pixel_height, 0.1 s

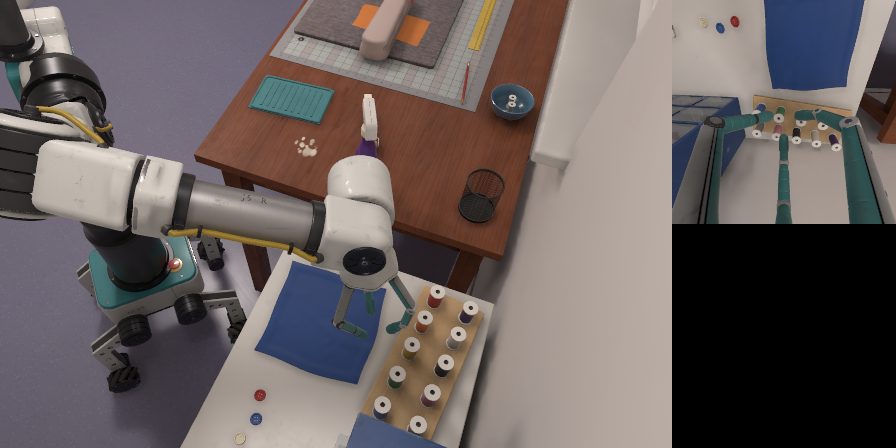R 67 791 324, 12 98 -16, 78 0 63, 37, tips 0 -25 200, 22 12 199, -22 12 199. Base. Camera 971, 0 84 55, 100 -1 0

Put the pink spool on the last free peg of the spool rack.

done
